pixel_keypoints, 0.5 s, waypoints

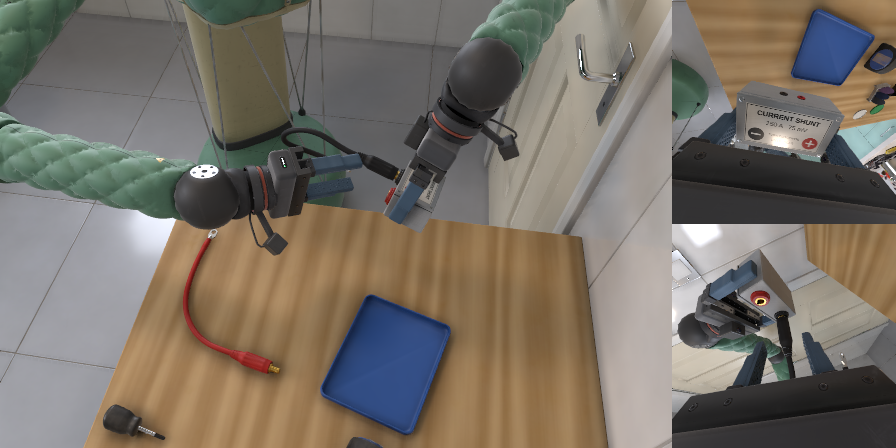R 18 -74 828, 93 -18 31, -19 49 85, 50. L 106 -43 822, -37 68 63, -34 54 -77, 100. Camera 1639, 0 -59 -81

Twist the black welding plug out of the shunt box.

R473434524553394524542434522 L612359499561483504578428494
